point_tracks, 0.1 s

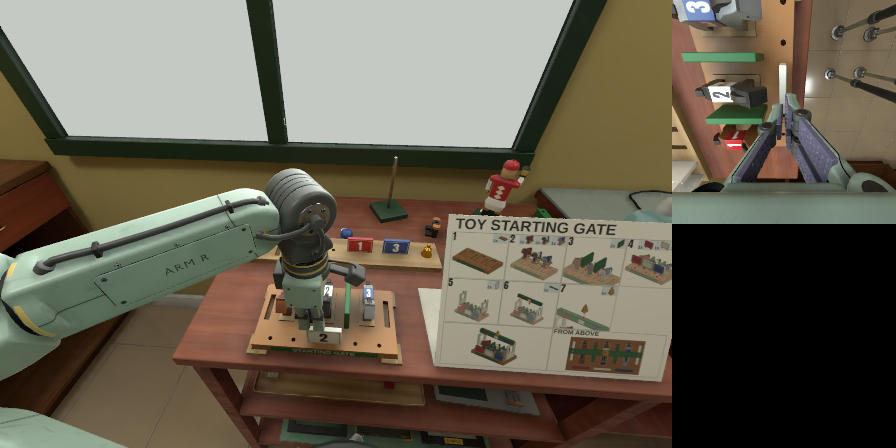R -42 168 477, 0 78 63, -8 63 -77, 3. Base. Camera 529, 0 -78 -62
0: (306.3, 273.5, 0.401)
1: (311.9, 312.8, 0.485)
2: (310.0, 324.3, 0.468)
base: (0.000, 0.000, 0.000)

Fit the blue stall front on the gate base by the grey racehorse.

0: (311.1, 251.8, 0.389)
1: (316.8, 290.5, 0.482)
2: (313.1, 313.4, 0.446)
